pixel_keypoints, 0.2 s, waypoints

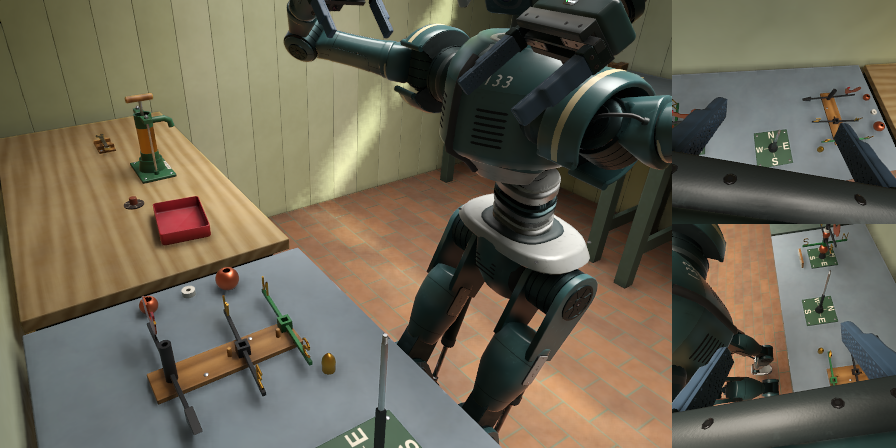R 40 -338 915, 35 90 -25, -84 18 -52, 110. L 165 -134 544, -75 65 15, -22 -45 86, 110. Base. Camera 761, 0 -87 -50

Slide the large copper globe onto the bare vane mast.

R498135500551209500491207500 L754183500 B509530533
